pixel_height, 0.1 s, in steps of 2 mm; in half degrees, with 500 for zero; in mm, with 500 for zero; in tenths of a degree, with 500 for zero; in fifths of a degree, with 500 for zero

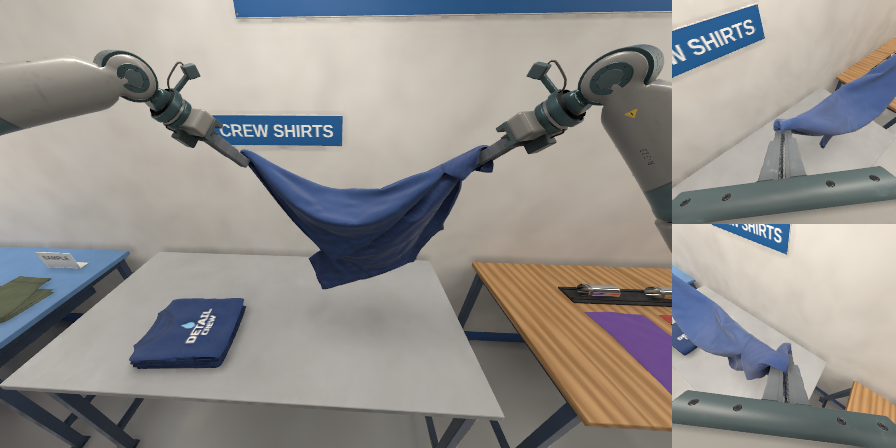R 342 160 564, -31 71 63, 90 0 44, 4. L -253 158 606, 39 71 59, 83 0 -56, 4. Base. Head 4 30. Camera 1673, 0 50 86, 100 0 0

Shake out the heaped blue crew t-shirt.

R470165757500500500496 L241160757500500500496 B500500500 E500500
